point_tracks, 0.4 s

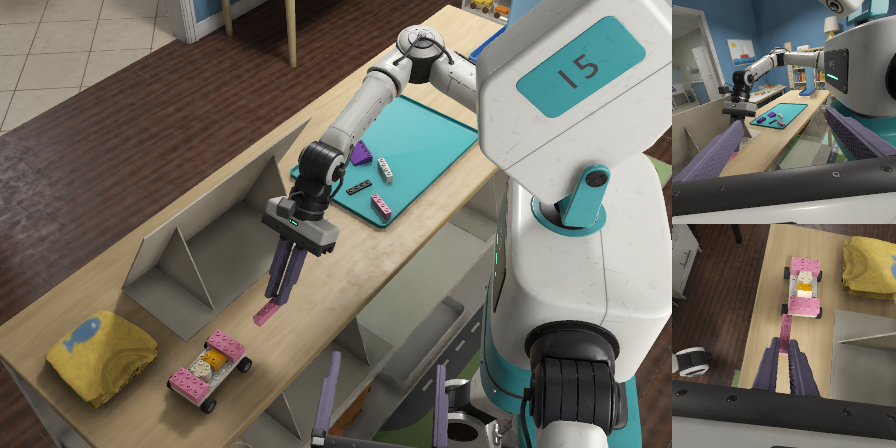R -105 126 1227, -31 88 37, -78 -46 42, 14. L 68 195 909, 15 -67 73, 99 11 -10, 128. Base. Camera 1099, 0 -68 -73
0: (295.8, 235.2, 1.183)
1: (283.4, 298.1, 1.220)
2: (269.1, 288.5, 1.234)
10: (376.9, 451.9, 0.822)
11: (442.1, 376.8, 0.901)
12: (331.2, 362.2, 0.916)
base: (0.000, 0.000, 0.000)

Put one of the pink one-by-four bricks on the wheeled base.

0: (248.4, 275.0, 1.137)
1: (235.7, 337.8, 1.175)
2: (226.9, 332.2, 1.183)
10: (376.6, 452.2, 0.822)
11: (442.1, 377.1, 0.901)
12: (331.2, 362.2, 0.916)
